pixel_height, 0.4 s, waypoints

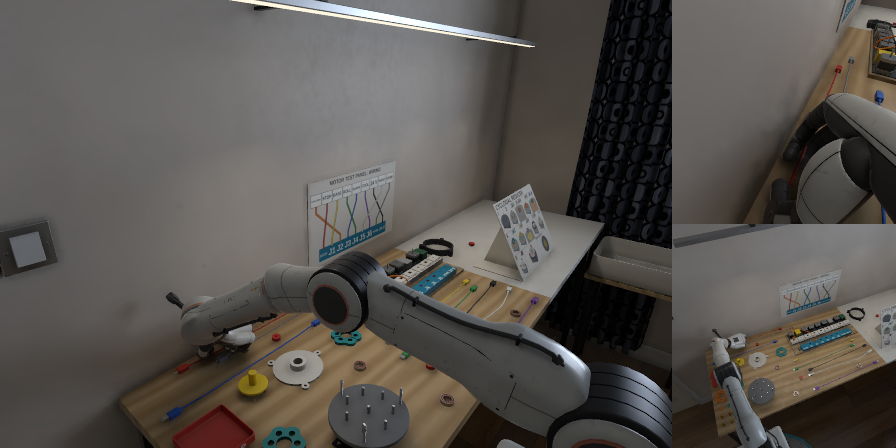R -325 715 934, -40 88 26, 56 0 83, 12, tips 24 43 155, 25 91 157, 9 62 106, -14 57 93, -31 55 84. Base. Camera 717, 0 35 94, 100 -1 0

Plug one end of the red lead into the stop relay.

R215348000500500500501t500500500i500500500m500500499r500500500l500500500 B500500500
